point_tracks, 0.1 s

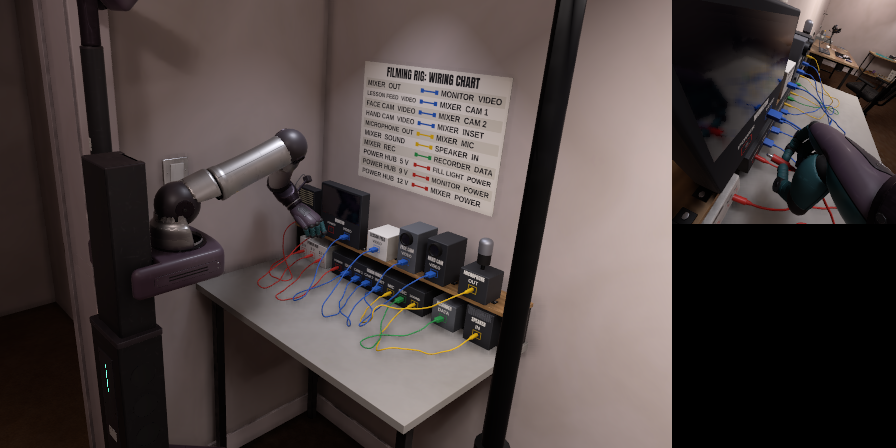R -62 47 1944, 22 81 55, 69 27 -67, 0, tips 19 36 105, 19 55 107, 6 45 63, -10 41 57, -20 38 54. Base. Camera 858, 5 -94 -34
0: (308.5, 208.2, 1.878)
1: (315.1, 235.7, 1.951)
2: (319.0, 237.3, 1.937)
3: (0.019, 0.036, 0.105)
4: (0.019, 0.055, 0.107)
5: (0.006, 0.045, 0.063)
6: (-0.010, 0.041, 0.057)
7: (-0.020, 0.038, 0.054)
base: (0.000, 0.000, 0.000)

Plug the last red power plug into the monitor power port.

0: (310.8, 207.6, 1.885)
1: (317.2, 235.0, 1.957)
2: (321.0, 236.6, 1.944)
3: (0.022, 0.060, 0.087)
4: (0.025, 0.032, 0.087)
